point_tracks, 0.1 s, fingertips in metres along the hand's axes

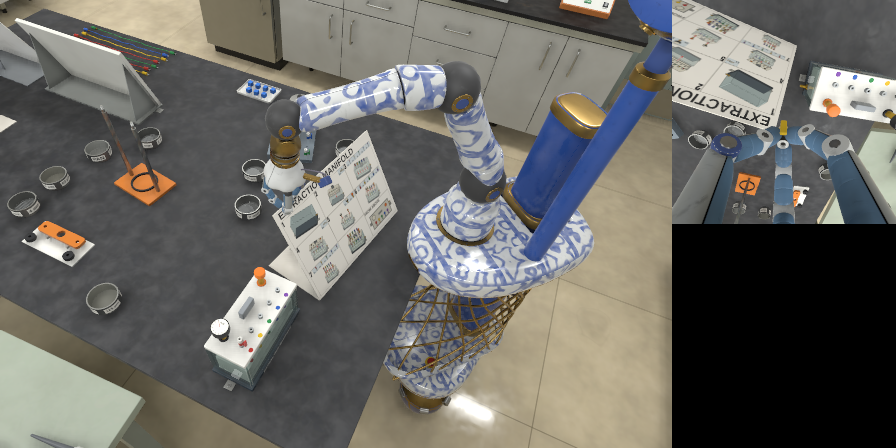R -119 -44 1037, -9 60 80, -72 52 -47, 6, tips 0 -11 146, 9 4 146, -10 5 145. Base. Camera 1924, 4 -63 -78
0: (283.9, 167.8, 0.941)
1: (288.0, 201.1, 1.043)
2: (279.4, 206.6, 1.031)
3 thumb: (0.000, -0.011, 0.146)
4 index: (0.009, 0.004, 0.146)
5 middle: (-0.010, 0.005, 0.145)
base: (0.000, 0.000, 0.000)

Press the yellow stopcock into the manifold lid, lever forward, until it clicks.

0: (283.5, 190.6, 0.920)
1: (287.4, 222.2, 1.022)
2: (278.5, 227.9, 1.010)
3 thumb: (0.000, 0.006, 0.135)
4 index: (-0.010, -0.009, 0.131)
5 middle: (0.009, -0.008, 0.131)
